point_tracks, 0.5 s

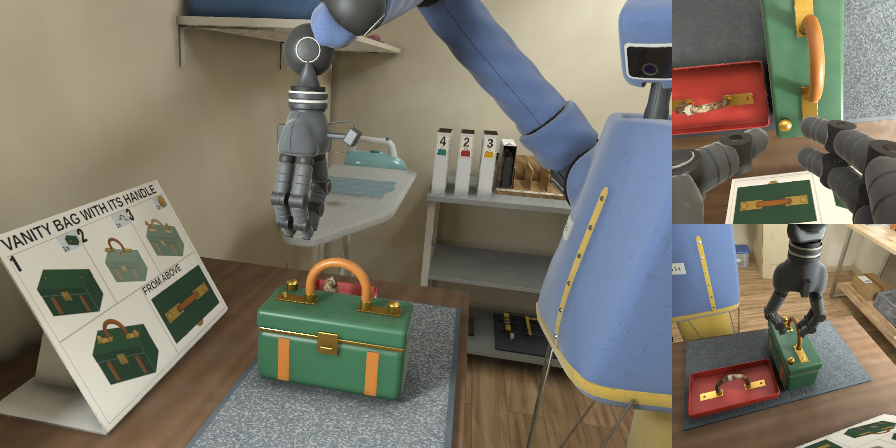R -49 -4 895, -4 96 26, -38 23 -90, 26, tips 0 -25 177, 15 24 178, -15 24 178. Camera 496, 5 -96 -27
0: (306.0, 146.2, 0.863)
1: (310.4, 217.5, 0.916)
2: (297.9, 224.0, 0.874)
3: (0.000, -0.025, 0.177)
4: (0.015, 0.024, 0.178)
5: (-0.015, 0.024, 0.178)

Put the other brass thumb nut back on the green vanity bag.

0: (293.8, 183.8, 0.888)
1: (296.2, 250.8, 0.942)
2: (287.6, 259.3, 0.898)
3: (0.000, -0.025, 0.176)
5: (-0.015, 0.023, 0.178)
